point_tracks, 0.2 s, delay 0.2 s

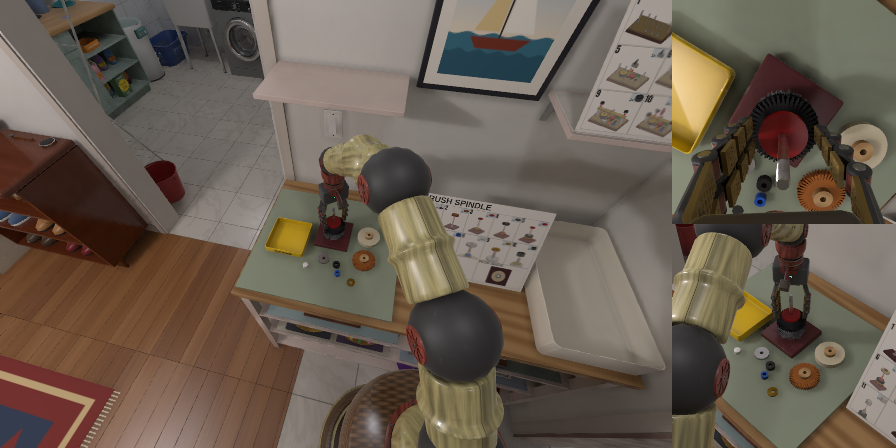R -8 -19 1042, 0 60 80, 93 -29 22, 67. Camera 1769, 0 -60 -80
0: (332.7, 196.1, 0.947)
1: (322.0, 221.3, 1.033)
2: (343.7, 214.6, 1.052)

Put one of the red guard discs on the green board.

0: (332.8, 196.1, 0.947)
1: (325.1, 220.3, 1.035)
2: (340.8, 215.5, 1.049)
